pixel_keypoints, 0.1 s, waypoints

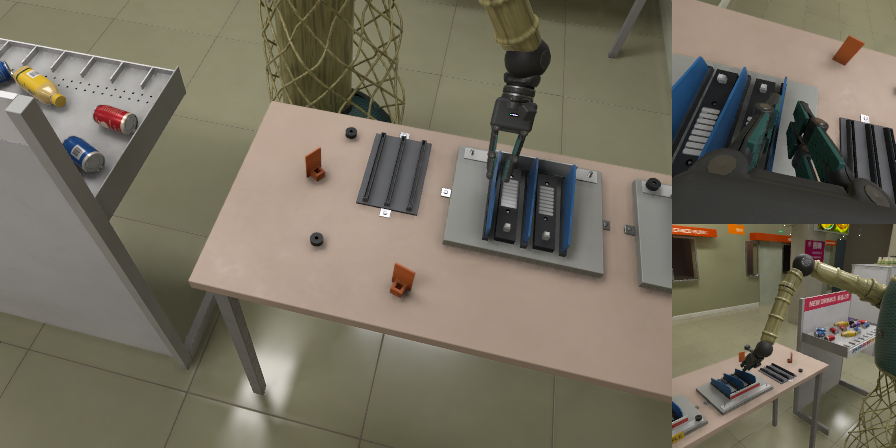R 341 -110 1131, -18 96 21, -95 -22 20, 20. Base. Camera 990, 1 -56 -83

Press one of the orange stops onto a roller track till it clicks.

R661351448656443459635433475 B500500500
